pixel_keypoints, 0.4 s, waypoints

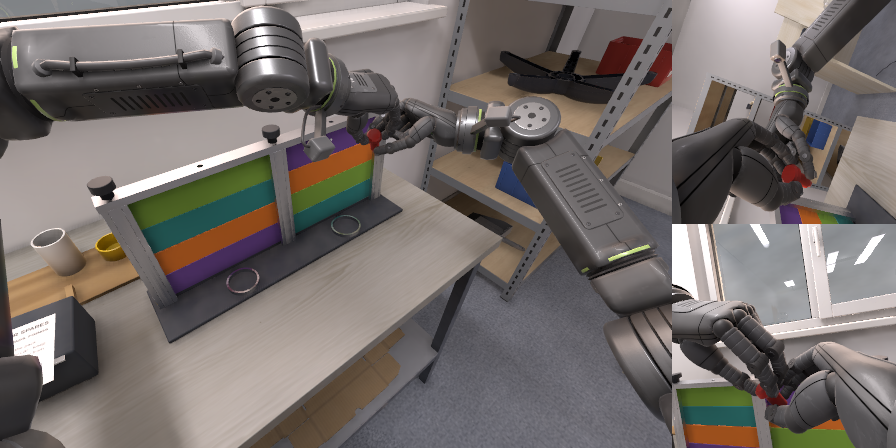R 61 -124 491, -86 48 17, -41 -85 34, 14, tips 13 24 105, 21 50 106, 6 51 106, -9 35 47, -18 35 43. L 55 -129 467, 13 29 95, -90 44 -1, 16, tips 13 -24 104, 20 -53 105, 6 -53 105, -8 -35 48, -18 -34 44. Base. Head 20 41. Camera 499, 0 -75 -66

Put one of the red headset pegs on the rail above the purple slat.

R622302494555384491542352498t500498499i499506500m500506500r501498504l500499503 L534273500531369500544359500t500492498i499504499m500504499r500500499l500500500 B500500500
